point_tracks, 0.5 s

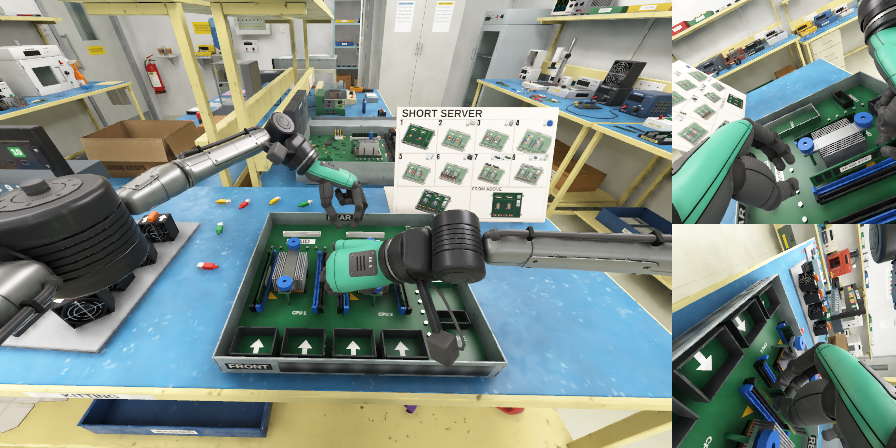R 17 109 443, -4 37 93, -100 -1 -4, 0, tips 14 40 124, 23 54 125, 4 54 125, -10 43 56, -22 42 51. L 22 -5 534, 17 91 38, -98 15 9, 15, tips 15 -32 125, 24 -62 126, 6 -62 126, -10 -40 66, -21 -39 60. Base. Camera 431, 0 -79 -62
0: (351.9, 272.0, 0.331)
1: (350.3, 284.8, 0.443)
2: (339.0, 284.8, 0.442)
3: (0.014, 0.040, 0.124)
4: (0.023, 0.054, 0.125)
5: (0.004, 0.054, 0.125)
6: (-0.010, 0.043, 0.056)
7: (-0.022, 0.042, 0.051)
10: (335.4, 164.2, 0.488)
11: (337.1, 221.8, 0.535)
12: (353.4, 219.3, 0.532)
13: (0.015, -0.032, 0.125)
14: (0.024, -0.062, 0.126)
15: (0.006, -0.062, 0.126)
16: (-0.010, -0.040, 0.066)
17: (-0.021, -0.039, 0.060)
base: (0.000, 0.000, 0.000)

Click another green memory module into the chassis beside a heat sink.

0: (354.7, 274.6, 0.333)
1: (351.7, 286.0, 0.446)
2: (340.2, 285.8, 0.445)
3: (0.016, 0.064, 0.114)
4: (0.021, 0.042, 0.120)
5: (0.005, 0.042, 0.119)
7: (-0.021, 0.041, 0.052)
10: (335.1, 170.3, 0.486)
11: (336.7, 227.6, 0.534)
12: (353.2, 225.1, 0.531)
17: (-0.021, -0.039, 0.059)
